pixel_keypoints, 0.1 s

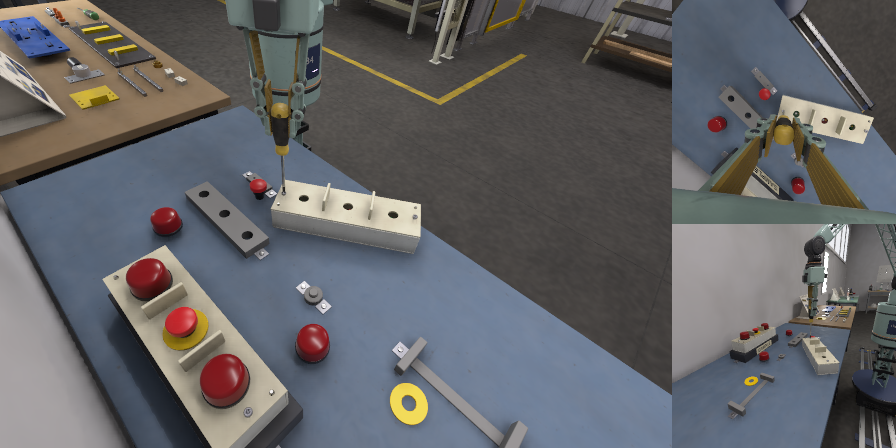R -101 -190 612, -7 67 74, 99 11 0, 31. Base. Camera 569, 8 -67 -74

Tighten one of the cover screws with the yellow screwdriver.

R440242499433345491455343506 B500500500
